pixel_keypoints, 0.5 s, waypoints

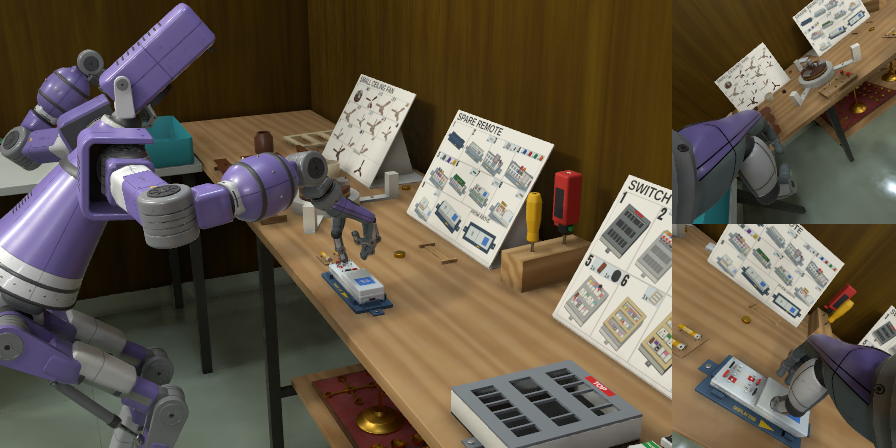R 38 60 1645, 3 94 33, 93 -14 33, 28, tips 15 25 125, 24 70 127, 6 64 124, -10 41 66. L -554 -261 2252, 3 94 33, -96 12 -25, 8, tips 18 -30 106, 18 -64 108, 6 -43 74, -10 -41 66. Base. Camera 696, -3 -94 -34

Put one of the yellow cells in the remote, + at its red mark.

R516459500497548496538538504t500464498i491536497m501477453r500500500 L298296500297361500310359500t500500500i500500500m500500500r500500500 B500500500
